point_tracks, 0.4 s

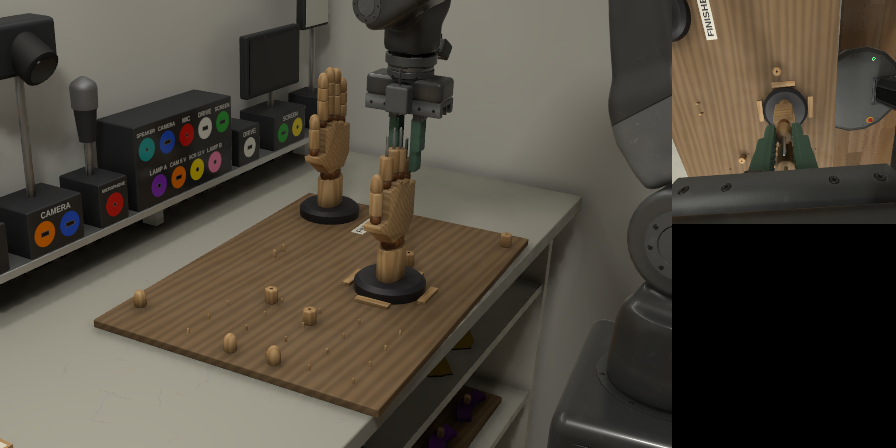R 98 -89 1260, -3 93 38, 88 20 -43, 17. Base. Camera 585, 3 -93 -38
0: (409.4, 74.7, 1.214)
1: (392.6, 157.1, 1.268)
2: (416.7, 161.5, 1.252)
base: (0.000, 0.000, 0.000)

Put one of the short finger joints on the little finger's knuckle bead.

0: (409.7, 75.1, 1.215)
1: (387.2, 156.4, 1.271)
2: (422.5, 162.9, 1.248)
